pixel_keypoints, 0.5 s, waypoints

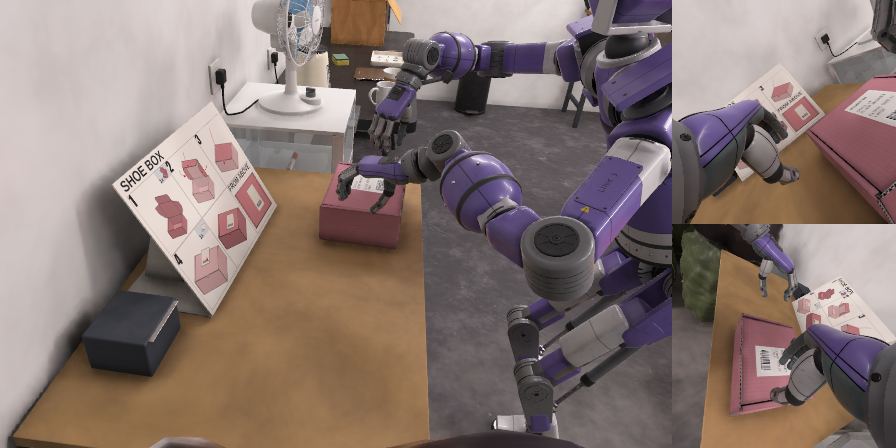R 138 -195 1281, -4 84 54, -67 38 -64, 40, tips 15 20 124, 21 74 125, 4 74 126, -12 75 122. L 52 -52 1087, -38 69 61, 84 53 -8, 50, tips 15 -14 125, 21 -79 125, 4 -79 126, -13 -80 121. Base. Camera 1472, 3 -84 -54

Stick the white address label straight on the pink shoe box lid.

R569269540574336535555344540t500500500i500500500m500500500r500500500 L549394500537474500511449500i500500500r500500500
